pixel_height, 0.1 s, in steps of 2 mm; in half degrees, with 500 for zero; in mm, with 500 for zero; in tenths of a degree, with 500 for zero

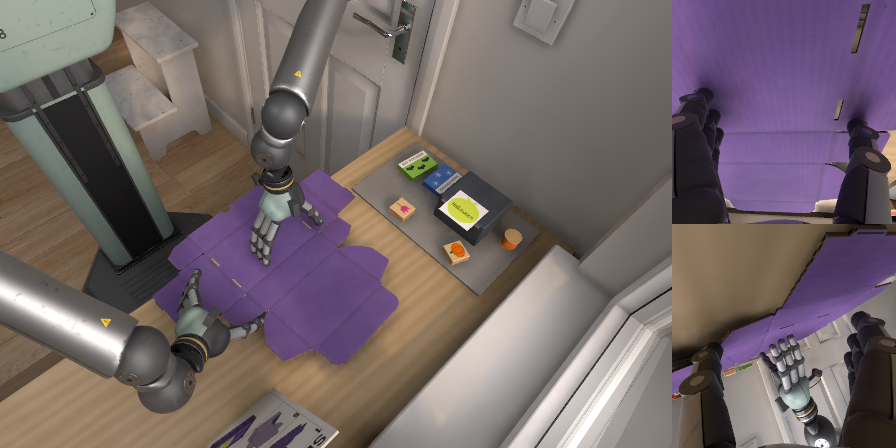R -175 791 344, 14 59 79, -87 -30 38, 126, tips 0 -75 145, 23 74 147, 0 74 147, -23 74 147. L -62 809 511, 11 98 -19, 79 3 61, 126, tips 0 77 144, 23 -76 146, 0 -74 147, -23 -74 147. Base. Camera 1608, 4 83 56, 100 -5 0

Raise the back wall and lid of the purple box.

R233303409499488499500t500500500i500500500m500500500r500500500 L288238394502500497500t500497502i500507503m500500500r500500500 B500500500
